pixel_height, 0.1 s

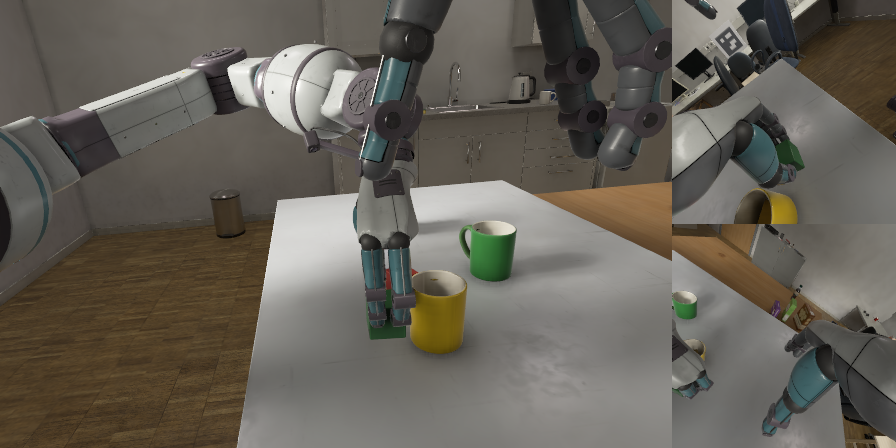R 92 43 243, 0 100 0, 100 0 9, 119, tips 21 -14 152, 30 130 154, 6 130 155. L 40 259 422, -1 100 -1, -3 1 100, 39, tips 21 -26 153, 30 -85 155, 6 -86 154. Camera 373, -2 35 94, 100 7 0

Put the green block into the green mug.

R489142331t500500500 L392261155500483500485t502477495i499516496m501507498
